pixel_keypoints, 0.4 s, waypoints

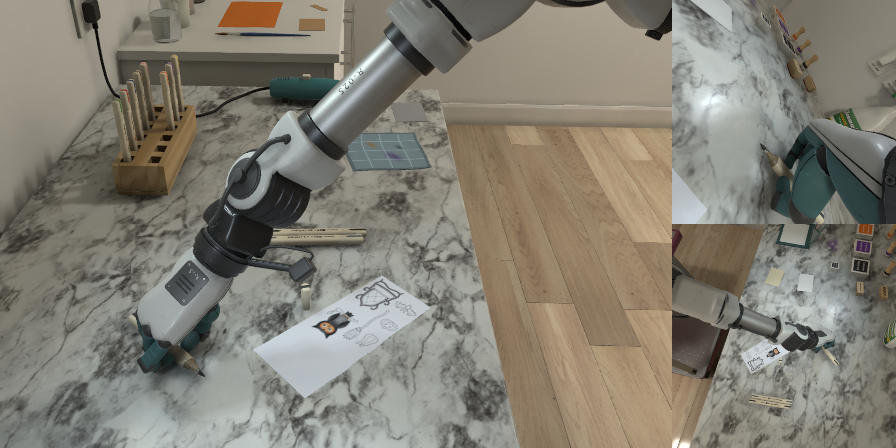R -190 156 788, -26 65 71, -65 43 -63, 4, tips 18 33 106, 18 60 107, 6 44 66, -10 41 59. Camera 575, 0 -83 -56

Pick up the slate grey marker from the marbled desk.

R338569487343681468328690471t499501500i500498499m500500501r500501501
